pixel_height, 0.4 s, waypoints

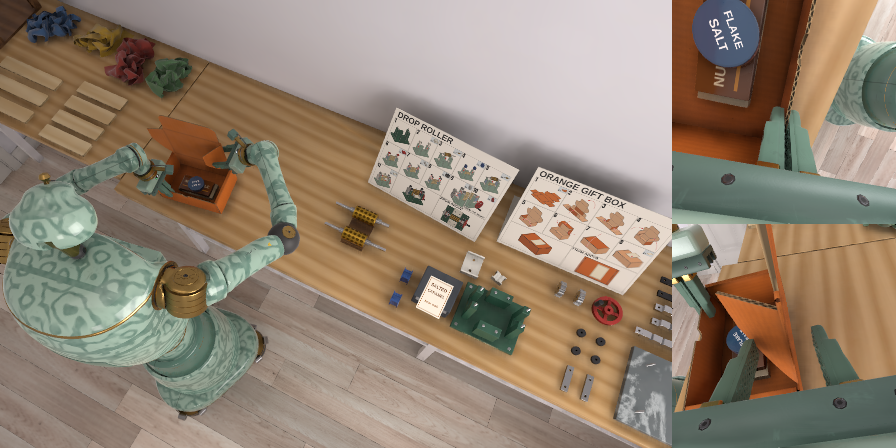R -407 1384 843, -80 53 27, 31 -1 95, 52. L -590 1461 753, 25 97 -7, -31 1 -95, 3. Base. Camera 1527, -2 92 40, 100 2 0

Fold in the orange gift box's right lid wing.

R219156144500502500460 L169192063499500500498 B500500500
